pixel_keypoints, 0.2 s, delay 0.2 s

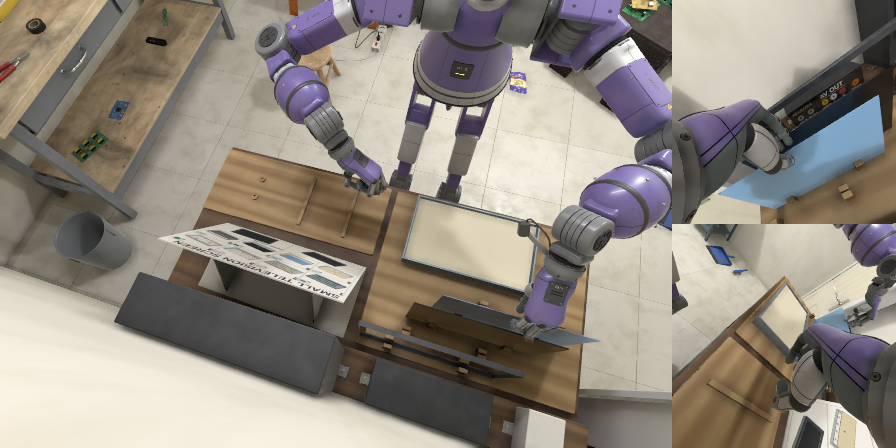R 71 -82 989, -3 64 77, 94 28 -20, 17, tips 17 25 107, 17 69 108, 6 43 74, -10 40 66. L 374 186 772, 3 47 88, 31 -84 44, 13, tips 15 -33 124, 24 -62 125, 6 -61 125, -10 -40 66. Camera 1853, -7 -38 -92

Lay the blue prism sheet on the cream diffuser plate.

R531398500521450500531453501t500500500i500500500m500500500r500500500 L706612518681624517679651514t500500500i500501500m500500500r500500499
